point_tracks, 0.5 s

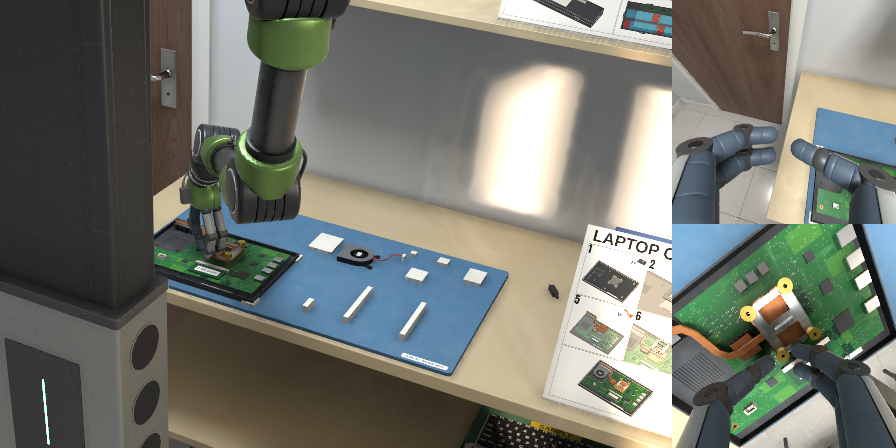R -254 46 1905, 3 93 35, 59 27 -76, 18, tips 0 -18 145, 12 17 146, -12 17 146. L -459 -254 1890, 11 28 95, 97 19 -17, 12, tips 0 15 129, 12 -14 130, -12 -14 131. Base. Camera 1854, 7 -88 -47
0: (201.4, 188.7, 1.862)
1: (201.2, 243.7, 1.919)
2: (210.8, 249.4, 1.890)
3: (0.000, -0.018, 0.145)
4: (0.012, 0.017, 0.146)
5: (-0.012, 0.017, 0.146)
10: (77.0, 66.4, 1.775)
11: (107.2, 94.2, 1.887)
12: (91.7, 91.4, 1.893)
13: (0.000, 0.015, 0.129)
14: (0.012, -0.014, 0.130)
15: (-0.012, -0.014, 0.131)
base: (0.000, 0.000, 0.000)

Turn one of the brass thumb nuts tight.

0: (198.7, 187.1, 1.849)
1: (200.8, 242.6, 1.905)
2: (213.7, 243.5, 1.897)
3: (0.000, -0.010, 0.143)
4: (0.012, 0.011, 0.145)
5: (-0.012, 0.010, 0.145)
15: (-0.012, -0.014, 0.130)
